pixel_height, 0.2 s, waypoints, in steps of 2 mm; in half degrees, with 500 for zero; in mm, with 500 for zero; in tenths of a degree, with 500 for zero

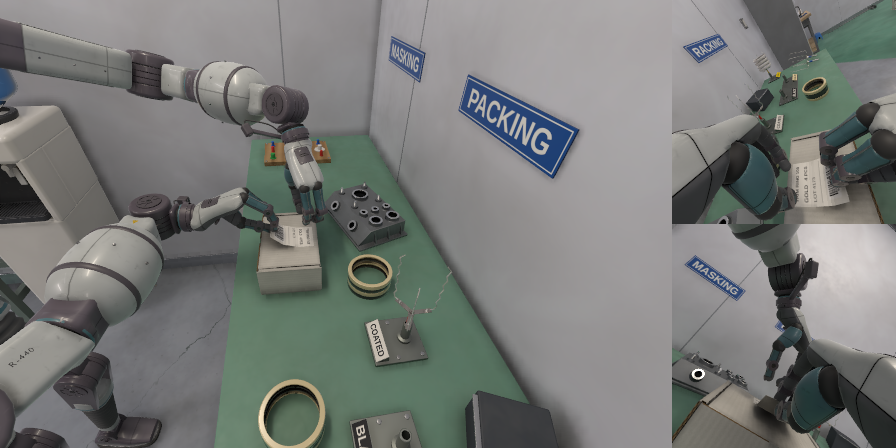R -151 477 588, 76 64 9, 64 -76 7, 0, tips 22 49 152, 30 65 154, 6 66 154. L -67 453 610, 0 100 0, -53 0 85, 26, tips 21 -35 153, 30 -81 155, 6 -82 154. Base. Camera 1400, 1 62 78, 100 -2 0

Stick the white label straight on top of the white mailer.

R268227456500500500500t502509497i499492497m500497499 L303222464500500500500t500500500 B500500500
